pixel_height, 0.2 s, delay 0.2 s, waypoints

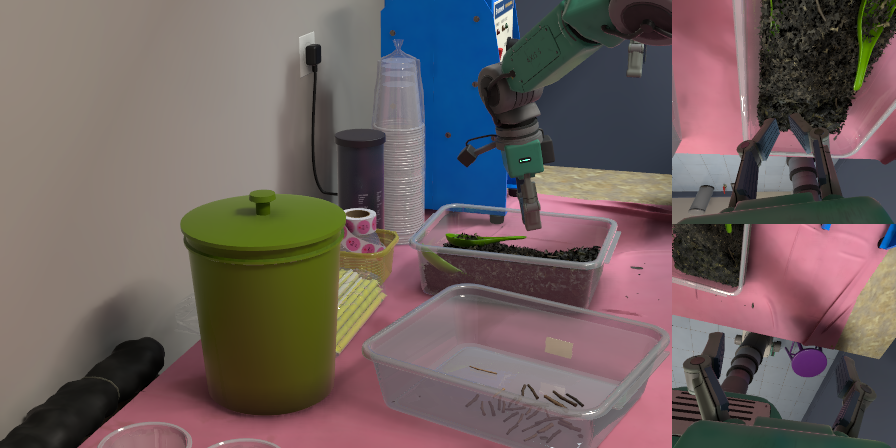R 504 327 1729, 0 100 0, 32 0 95, 116. L 290 512 1493, 18 98 1, 1 -1 100, 16. Base. Camera 645, -1 32 95, 100 2 0

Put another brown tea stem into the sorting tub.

R635069318500500500500 L542214112500482494500 B501500500
